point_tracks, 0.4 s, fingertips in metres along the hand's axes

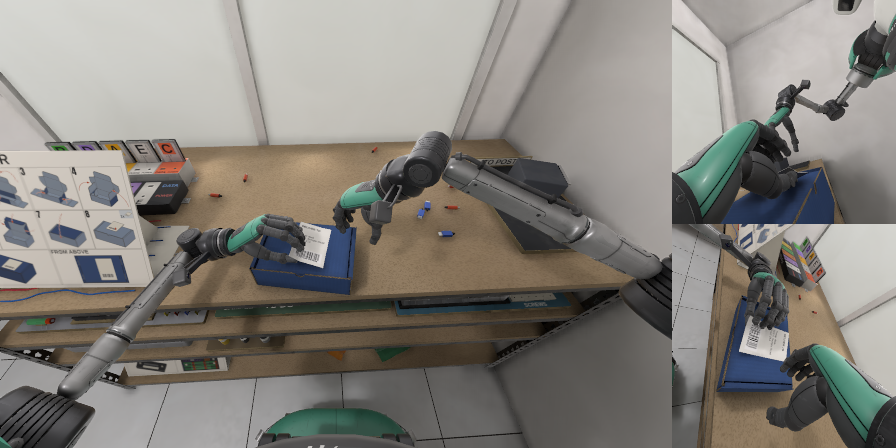R 47 18 510, 8 69 72, -83 -35 43, 55, tips 15 12 125, 21 82 126, 4 82 125, -12 82 122, -28 86 109. L -85 57 499, 90 40 17, -43 75 50, 22, tips 15 -28 125, 21 -65 125, 4 -65 126, -13 -66 121, -27 -68 109. Base. Head 0 42. Camera 1334, 0 -68 -73
0: (356.1, 185.9, 0.424)
1: (373.3, 238.5, 0.494)
2: (342.2, 225.3, 0.526)
3 thumb: (0.015, 0.012, 0.125)
4 index: (0.021, 0.082, 0.126)
5 middle: (0.004, 0.082, 0.125)
6 ring: (-0.012, 0.082, 0.122)
7 little: (-0.028, 0.086, 0.109)
10: (237.0, 227.2, 0.479)
11: (290.2, 257.5, 0.510)
12: (297.3, 243.3, 0.489)
13 thumb: (0.015, -0.028, 0.125)
14 index: (0.021, -0.065, 0.125)
15 middle: (0.004, -0.065, 0.126)
16 ring: (-0.013, -0.066, 0.121)
17 little: (-0.027, -0.068, 0.109)
base: (0.000, 0.000, 0.000)
head: (0.001, 0.734)

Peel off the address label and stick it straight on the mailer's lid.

0: (360.2, 201.3, 0.420)
1: (376.5, 250.6, 0.502)
2: (328.1, 231.7, 0.524)
3 thumb: (0.015, -0.005, 0.125)
4 index: (0.021, 0.099, 0.126)
5 middle: (0.004, 0.100, 0.126)
6 ring: (-0.012, 0.100, 0.121)
7 little: (-0.028, 0.100, 0.105)
10: (240.8, 224.6, 0.464)
11: (291.7, 257.8, 0.509)
12: (300.9, 246.7, 0.485)
13 thumb: (0.014, -0.028, 0.125)
